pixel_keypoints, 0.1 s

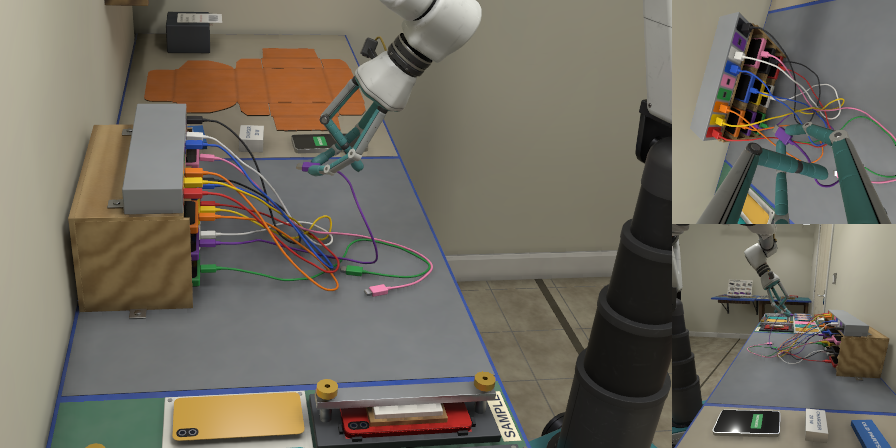R -32 -89 1269, -61 65 45, 78 58 22, 39, tips 0 53 154, 12 2 199, -12 2 198. Base. Camera 1596, 5 -86 -50

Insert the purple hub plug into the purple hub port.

R517293528458364532481390528i482499493m518499494 B500500500
